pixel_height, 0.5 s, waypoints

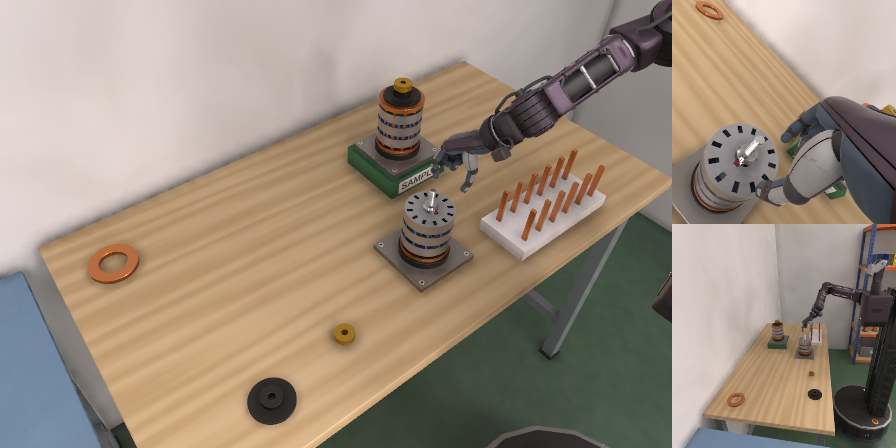R 211 688 778, -11 99 -9, -80 -3 60, 30, tips 13 9 105, 13 69 105, 5 36 63, -8 34 56, -18 33 51. Base. Camera 891, 0 72 69, 100 0 0

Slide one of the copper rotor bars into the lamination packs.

R480183164507425496479t500514500i500486500m501500500r500500500l500500500 B500500500
